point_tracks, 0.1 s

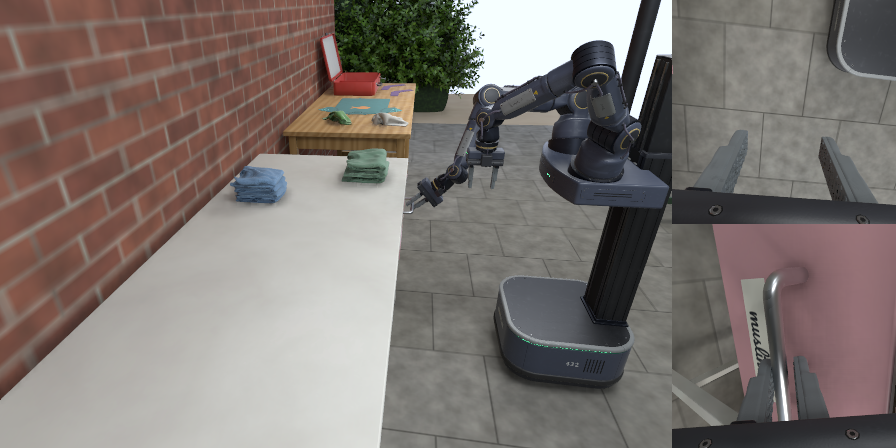R 308 -76 1789, -73 53 43, -66 -71 -23, 16. L 482 -132 1446, 3 89 46, 99 5 -16, 60. Base. Camera 1457, -3 -89 -46
0: (434.1, 187.9, 1.738)
1: (412.6, 207.7, 1.793)
2: (407.2, 201.3, 1.785)
10: (484.9, 148.5, 1.391)
11: (492.8, 183.8, 1.440)
12: (467.7, 183.0, 1.452)
base: (0.000, 0.000, 0.000)

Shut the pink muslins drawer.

0: (433.3, 187.7, 1.736)
1: (411.6, 207.2, 1.792)
2: (406.4, 201.0, 1.784)
10: (484.9, 148.4, 1.391)
11: (492.8, 183.8, 1.440)
12: (467.7, 182.9, 1.452)
